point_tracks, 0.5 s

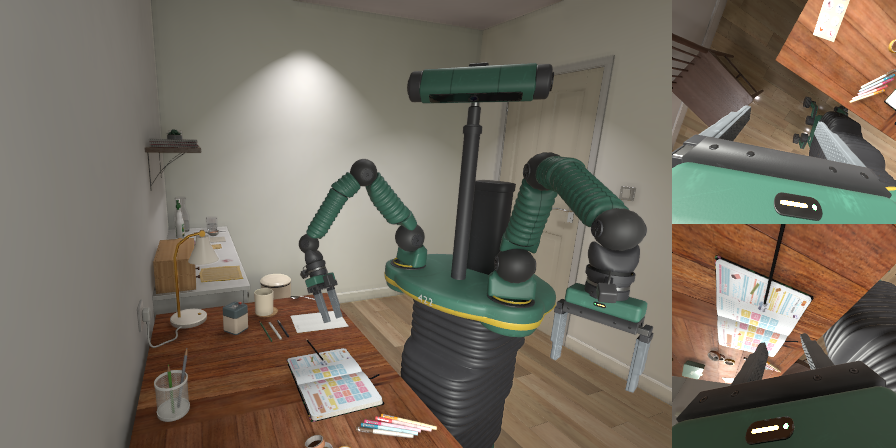R -12 312 1252, 32 93 -20, 58 -2 82, 57. L 473 264 689, -2 98 22, -64 -18 75, 110. Base. Camera 724, 2 -98 -22
0: (320.4, 281.4, 1.276)
1: (324.6, 318.2, 1.221)
2: (338.0, 313.1, 1.283)
10: (602.2, 305.4, 0.662)
11: (552.9, 350.1, 0.737)
12: (634.1, 383.2, 0.640)
base: (0.000, 0.000, 0.000)

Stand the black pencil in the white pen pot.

0: (306.6, 289.1, 1.356)
1: (308.0, 323.2, 1.297)
2: (323.0, 319.8, 1.332)
10: (601.8, 305.2, 0.663)
11: (552.7, 349.9, 0.738)
12: (633.9, 382.9, 0.640)
